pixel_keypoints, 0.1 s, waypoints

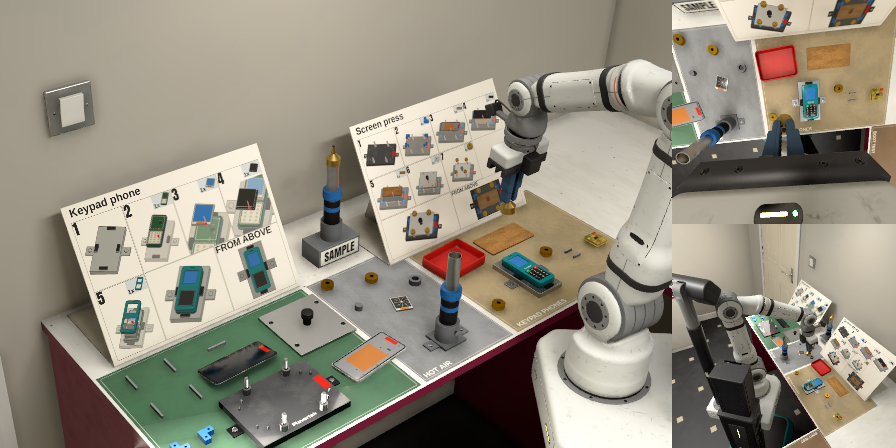R 331 -56 1942, -8 77 63, 79 -34 51, 7. Base. Camera 1223, 3 -84 -54

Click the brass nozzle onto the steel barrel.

R663380479648463479655456478 B500500500
